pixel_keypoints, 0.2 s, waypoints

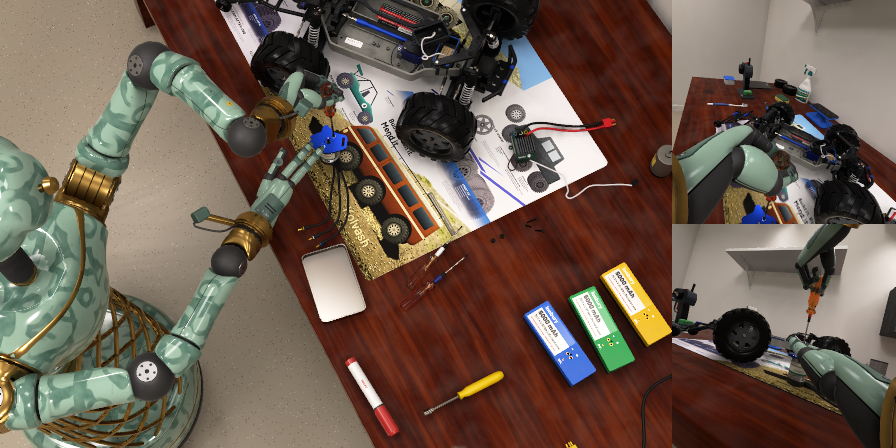R -97 -81 1821, 3 -43 90, 75 -59 -31, 24, tips 46 87 63, 22 120 81, 4 128 87. L 2 -197 1664, 83 7 55, 26 83 -49, 0, tips 13 -35 103, 15 -42 104, 6 -39 51. Camera 2443, -2 -36 -93

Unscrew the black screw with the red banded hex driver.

R436471501433437500450416501t500500500i500500500m498499500 L432277504501316500499300500t504471483i504521487m500501501
